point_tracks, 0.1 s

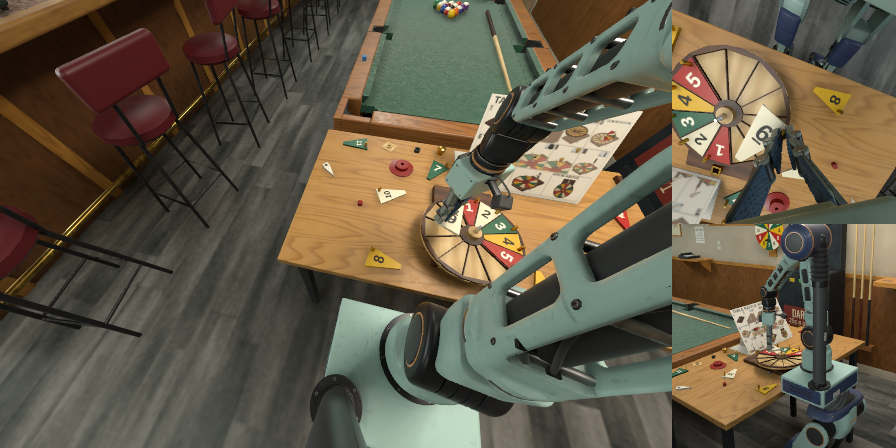R 279 -23 578, -2 50 86, -93 31 -21, 9. Base. Camera 659, 0 -52 -86
0: (468.2, 183.8, 0.474)
1: (447.8, 212.6, 0.581)
2: (438.5, 215.9, 0.575)
base: (0.000, 0.000, 0.000)

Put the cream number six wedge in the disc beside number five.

0: (499.6, 193.7, 0.458)
1: (470.8, 221.5, 0.564)
2: (465.9, 225.5, 0.558)
